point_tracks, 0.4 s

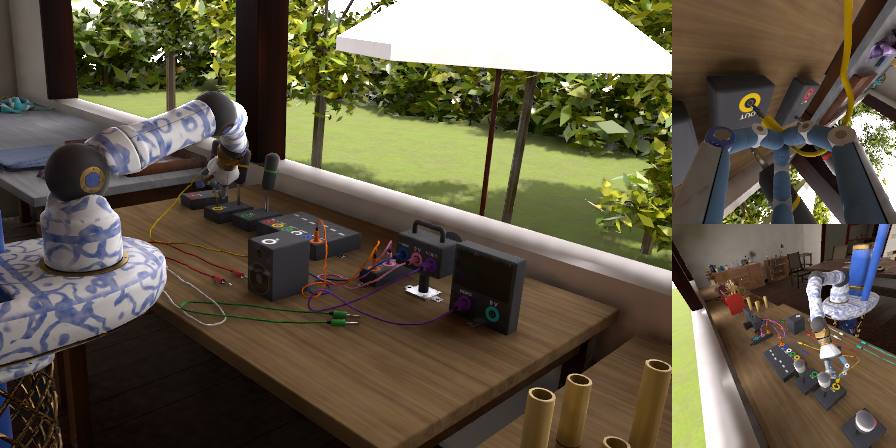R -355 -113 1961, -34 39 85, -25 -92 32, 1, tips 0 -9 130, 8 2 134, -8 2 134. Base. Camera 1376, 5 -95 -31
0: (223.7, 166.3, 1.859)
1: (216.3, 188.2, 1.958)
2: (215.0, 181.8, 1.965)
3: (0.000, -0.009, 0.130)
4: (0.008, 0.002, 0.134)
5: (-0.008, 0.002, 0.134)
base: (0.000, 0.000, 0.000)

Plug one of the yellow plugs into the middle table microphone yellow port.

0: (223.5, 168.9, 1.860)
1: (216.1, 190.4, 1.959)
2: (214.9, 184.4, 1.966)
3: (0.000, -0.004, 0.128)
4: (-0.006, -0.004, 0.123)
5: (0.006, -0.004, 0.123)
